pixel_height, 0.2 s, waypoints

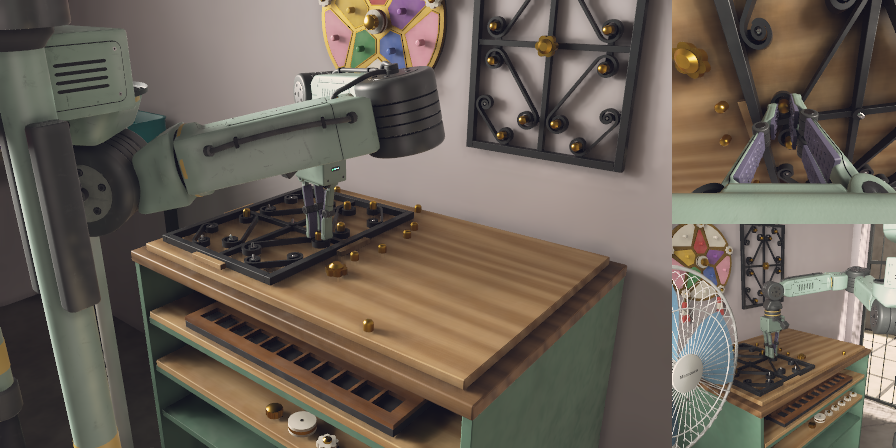R -34 427 1097, 0 100 0, -64 0 77, 14. Base. Camera 477, -1 36 93, 100 2 0

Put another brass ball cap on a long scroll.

R321227050500500500510 B500500500
